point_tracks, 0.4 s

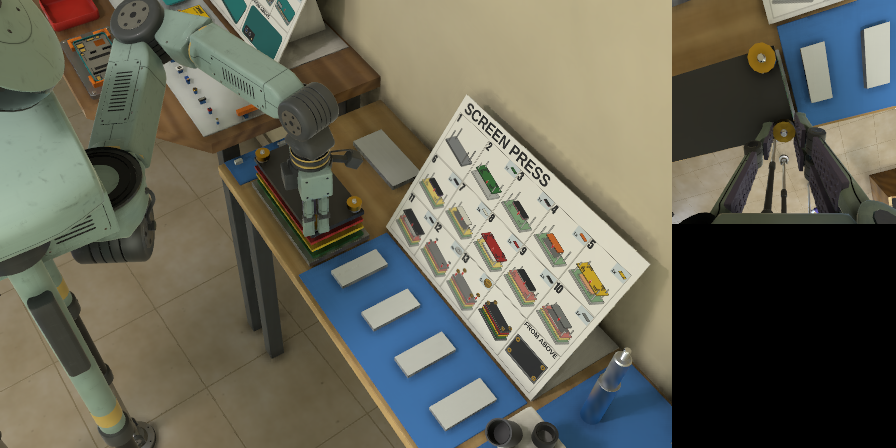R -40 -11 1305, 1 64 77, 26 74 -62, 25. Camera 1099, -1 -64 -77
0: (310.0, 169.0, 1.213)
1: (309.2, 207.3, 1.319)
2: (315.5, 226.4, 1.291)

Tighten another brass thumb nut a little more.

0: (310.1, 169.0, 1.213)
1: (317.9, 210.5, 1.314)
2: (306.7, 223.0, 1.296)
